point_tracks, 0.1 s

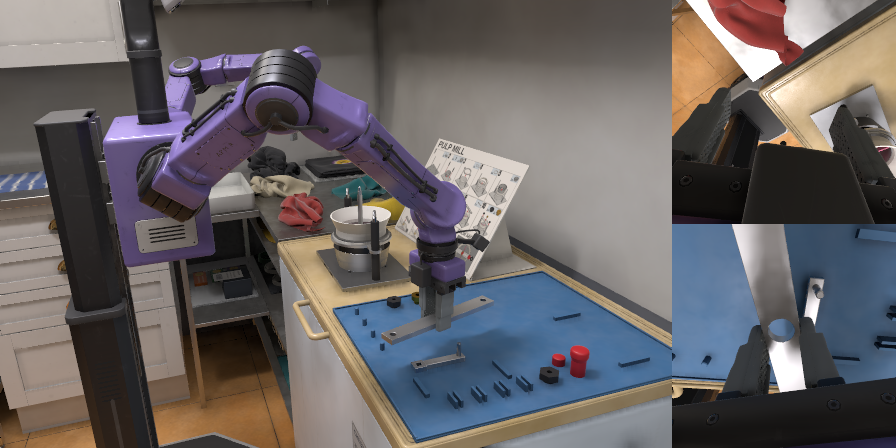R 179 170 994, 4 95 32, 53 25 -81, 30. L -79 -256 1627, 4 95 32, 89 11 -44, 94. Base. Camera 567, -5 -95 -32
0: (435.6, 255.6, 0.955)
1: (425.4, 312.3, 1.014)
2: (444.2, 323.0, 0.973)
10: (305.5, 94.3, 1.589)
11: (325.0, 136.7, 1.602)
12: (291.4, 135.2, 1.653)
base: (0.000, 0.000, 0.000)

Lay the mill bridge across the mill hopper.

0: (435.1, 255.1, 0.955)
1: (430.4, 315.0, 1.002)
2: (438.1, 319.4, 0.985)
10: (305.4, 94.3, 1.589)
11: (325.0, 136.7, 1.602)
12: (291.3, 135.2, 1.653)
base: (0.000, 0.000, 0.003)
